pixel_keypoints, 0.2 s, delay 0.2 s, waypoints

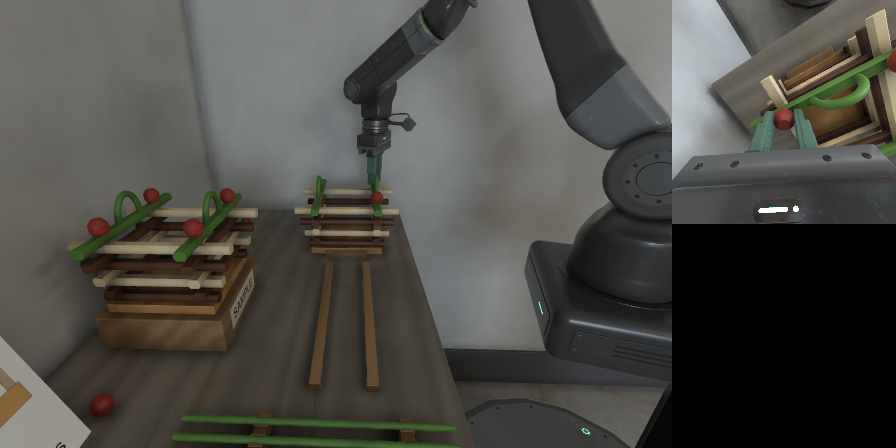R 102 -121 902, 2 92 40, -46 36 -81, 24. Base. Camera 397, -1 -92 -40

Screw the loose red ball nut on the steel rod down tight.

R538361498540427502533434495 B500500500
